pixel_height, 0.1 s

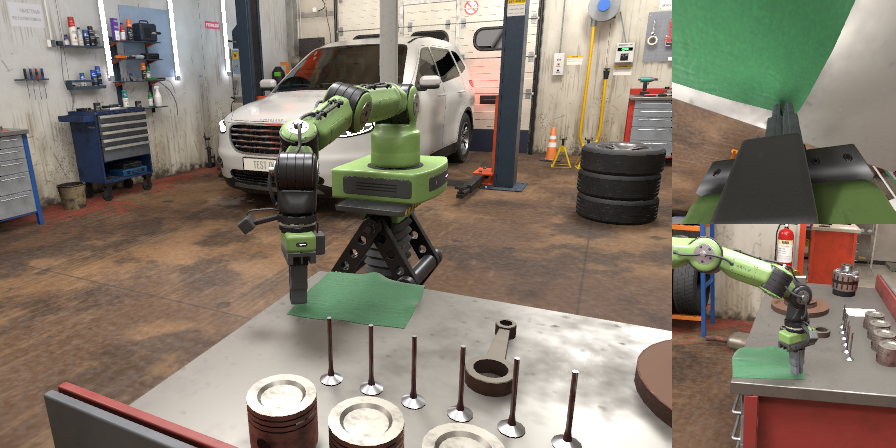R -78 383 841, -3 100 -6, 21 -6 -98, 4. Camera 410, -1 29 96, 100 3 0

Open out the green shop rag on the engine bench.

R305289034502538498503
